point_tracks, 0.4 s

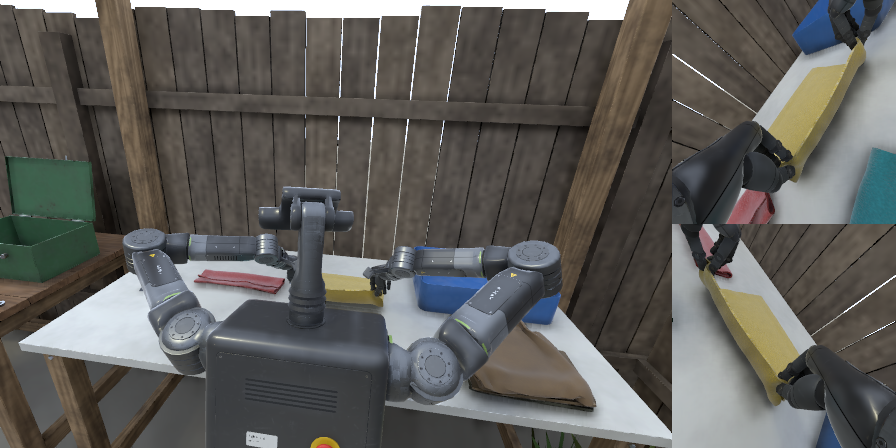R 138 232 1026, -1 88 48, -34 -45 82, 0, tips 16 50 123, 23 57 128, 2 49 124, -13 47 122, -27 49 109. L -133 209 1058, -2 88 48, -59 38 -72, 0, tips 17 -40 124, 24 -52 126, 2 -46 125, -13 -47 121, -28 -49 109. Base. Camera 641, 4 -94 -35
0: (379.3, 263.2, 0.968)
1: (377.7, 294.5, 1.017)
2: (375.0, 290.7, 1.034)
3: (0.016, 0.050, 0.123)
4: (0.023, 0.057, 0.128)
5: (0.002, 0.049, 0.124)
6: (-0.013, 0.047, 0.122)
7: (-0.027, 0.049, 0.109)
10: (294.7, 254.9, 1.000)
11: (294.2, 285.3, 1.051)
12: (298.1, 282.2, 1.065)
13: (0.017, -0.040, 0.124)
14: (0.024, -0.052, 0.126)
15: (0.002, -0.046, 0.125)
16: (-0.013, -0.047, 0.121)
17: (-0.028, -0.049, 0.109)
base: (0.000, 0.000, 0.000)

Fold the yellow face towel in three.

0: (379.7, 255.5, 1.012)
1: (378.0, 288.8, 1.043)
2: (375.3, 285.8, 1.061)
3: (0.020, 0.080, 0.105)
4: (0.019, 0.030, 0.115)
5: (0.005, 0.041, 0.120)
7: (-0.028, 0.049, 0.109)
10: (298.8, 247.6, 1.045)
11: (296.9, 279.6, 1.079)
12: (300.7, 277.3, 1.095)
13: (0.018, -0.068, 0.110)
14: (0.019, -0.033, 0.117)
15: (0.005, -0.039, 0.121)
16: (-0.013, -0.048, 0.121)
